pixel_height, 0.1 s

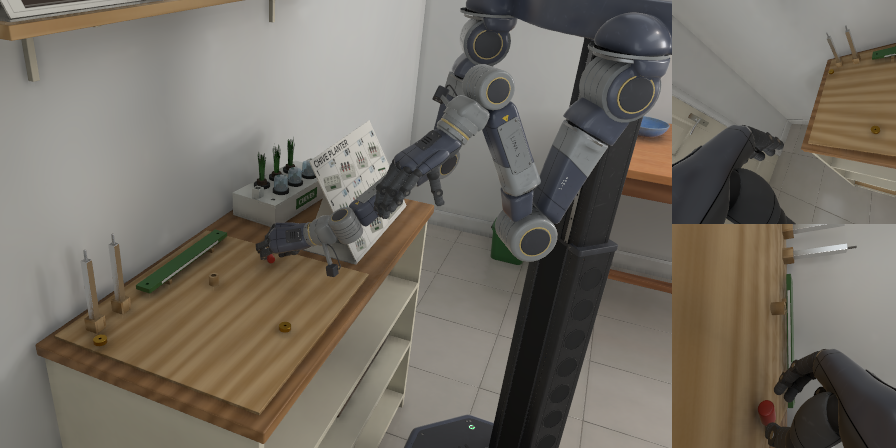R -121 793 1397, -36 68 63, -92 -17 -34, 31, tips 15 24 125, 24 70 125, 6 69 125, -10 41 66, -21 40 59. L 155 450 997, 0 100 0, 94 0 35, 96, tips 15 12 123, 21 -106 124, 4 -106 125, -13 -107 122, -28 -104 102. Base. Camera 835, 2 45 89, 100 -5 0

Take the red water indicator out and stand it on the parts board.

R271255032500501500499t500500500i500500500m500500500r500500500l500500499 L409202385500500500500 B500500500
